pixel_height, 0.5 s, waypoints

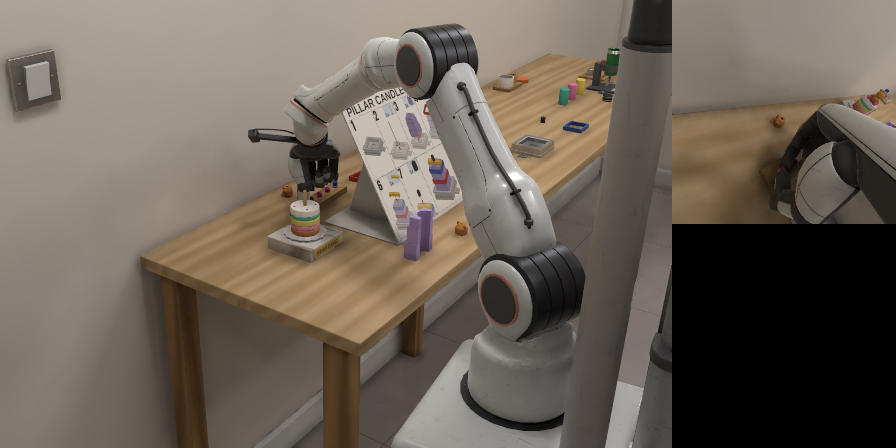R -68 724 1613, 1 100 -1, -2 1 100, 0, tips 24 52 155, 26 79 156, 9 62 101, -14 57 91, -30 56 82. Base. Camera 744, 0 43 90, 100 0 0

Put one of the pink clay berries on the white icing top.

R302192053500509500500t500504498i500498499m500500496r500501495l500501497 B500500500
